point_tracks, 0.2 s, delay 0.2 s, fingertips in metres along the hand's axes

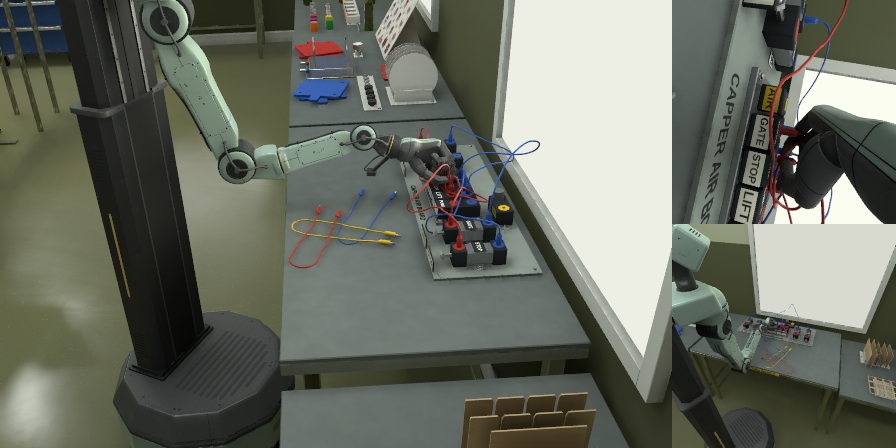R 306 -114 1813, 63 71 -32, 75 -44 50, 0, tips 17 44 129, 25 66 133, 8 54 76, -13 52 68. Base. Camera 906, -4 -86 -51
0: (419.2, 150.4, 1.851)
1: (446.9, 182.1, 1.808)
2: (451.8, 179.0, 1.818)
3 thumb: (0.017, 0.044, 0.129)
4 index: (0.025, 0.066, 0.133)
5 middle: (0.008, 0.054, 0.076)
6 ring: (-0.013, 0.052, 0.068)
base: (0.000, 0.000, 0.000)

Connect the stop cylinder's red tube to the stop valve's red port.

0: (419.3, 151.3, 1.855)
1: (446.0, 183.3, 1.809)
2: (452.6, 179.2, 1.822)
3 thumb: (0.023, 0.038, 0.129)
4 index: (0.023, 0.076, 0.130)
5 middle: (0.007, 0.052, 0.091)
6 ring: (-0.013, 0.049, 0.080)
